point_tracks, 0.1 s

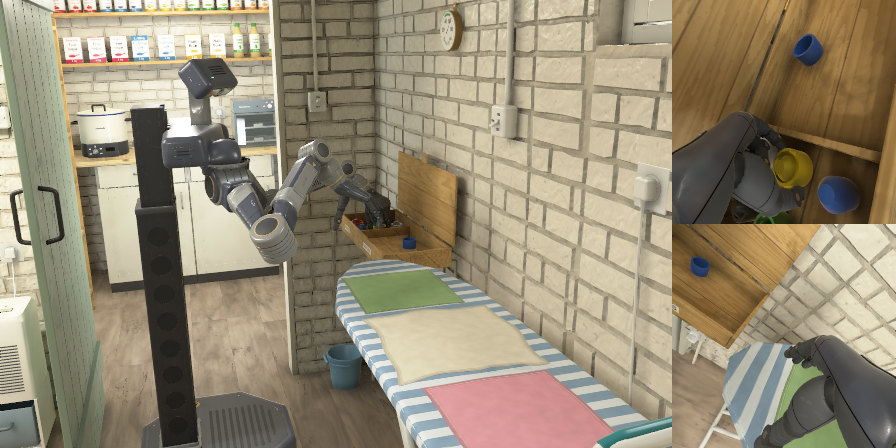R 57 2 1782, 3 96 26, 97 -9 22, 96, tips 15 -12 123, 21 106 124, 4 106 125, -13 107 122, -28 104 102. L 158 8 2315, 11 91 41, -89 -10 44, 32, tips 15 -14 124, 15 -78 125, 7 -45 63, -10 -43 56, -22 -42 51. Base. Camera 651, -3 -96 -26
0: (354.6, 181.4, 1.750)
1: (335.2, 225.7, 1.769)
2: (375.5, 222.0, 1.794)
3: (0.015, -0.012, 0.123)
4: (0.021, 0.106, 0.124)
5: (0.004, 0.106, 0.125)
6: (-0.013, 0.107, 0.122)
7: (-0.028, 0.104, 0.102)
10: (376.2, 194.4, 2.266)
11: (372.2, 224.4, 2.327)
12: (385.5, 225.8, 2.304)
13: (0.015, -0.014, 0.124)
14: (0.015, -0.078, 0.125)
15: (0.007, -0.045, 0.063)
16: (-0.010, -0.043, 0.056)
17: (-0.022, -0.042, 0.051)
base: (0.000, 0.000, 0.000)

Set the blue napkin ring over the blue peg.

10: (376.2, 190.9, 2.262)
11: (372.1, 221.1, 2.324)
12: (385.6, 222.5, 2.300)
14: (0.015, -0.079, 0.125)
15: (0.007, -0.045, 0.069)
16: (-0.010, -0.042, 0.061)
17: (-0.022, -0.040, 0.056)
